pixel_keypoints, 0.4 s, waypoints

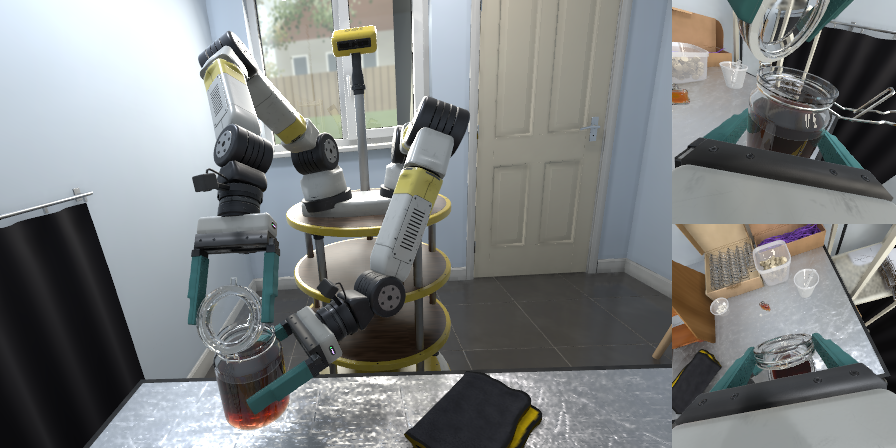R -147 129 479, 2 95 -33, -99 6 12, 94. L -139 245 541, -83 46 -31, -44 -21 87, 104. Camera 432, -9 -96 -28

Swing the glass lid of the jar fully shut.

R408529552440643565370646562 L476665499406699491422764507
